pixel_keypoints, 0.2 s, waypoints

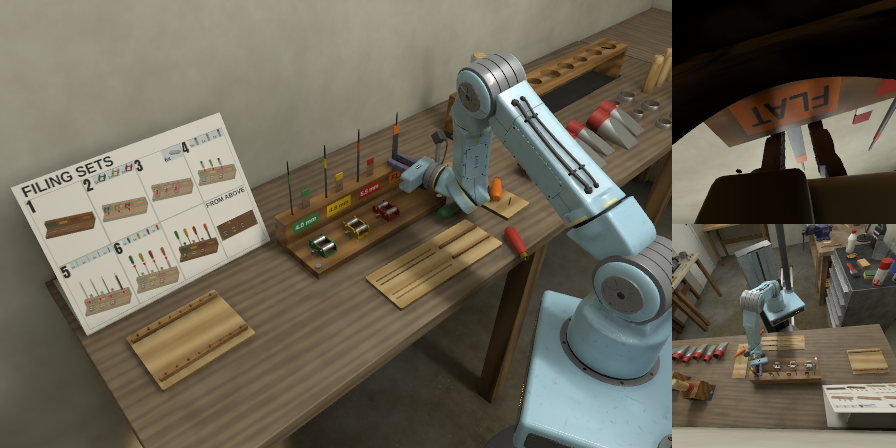R 153 -161 1338, -77 -45 45, -63 50 -59, 23. Camera 819, -1 -77 -63

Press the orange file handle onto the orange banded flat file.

R604430501567394501557405501
